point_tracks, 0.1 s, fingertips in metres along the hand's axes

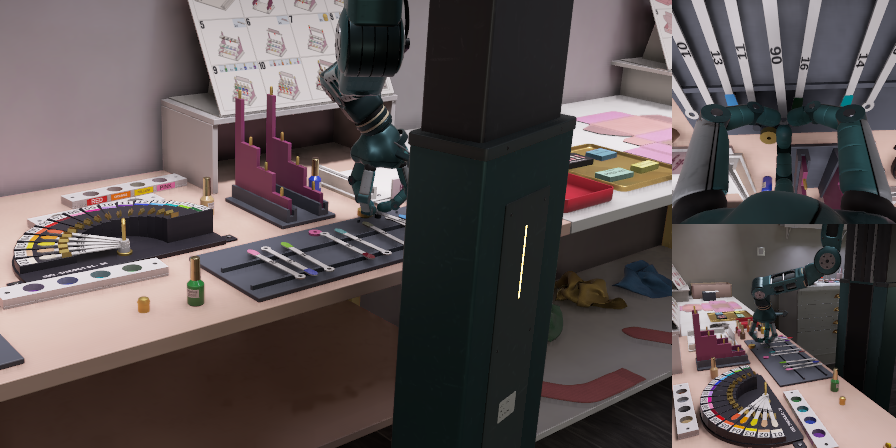R 66 -19 1655, -8 94 34, -99 -2 -15, 10, tips 0 -13 136, 12 7 136, -12 7 136. Base. Camera 564, 4 -94 -33
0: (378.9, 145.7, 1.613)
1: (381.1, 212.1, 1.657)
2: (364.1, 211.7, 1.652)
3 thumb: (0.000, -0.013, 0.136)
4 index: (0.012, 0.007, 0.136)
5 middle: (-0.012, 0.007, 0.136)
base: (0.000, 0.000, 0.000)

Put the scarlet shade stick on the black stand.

0: (364.4, 143.2, 1.603)
1: (364.5, 210.4, 1.644)
2: (353.0, 209.5, 1.644)
3 thumb: (0.000, -0.010, 0.134)
4 index: (0.008, 0.005, 0.134)
5 middle: (-0.009, 0.005, 0.133)
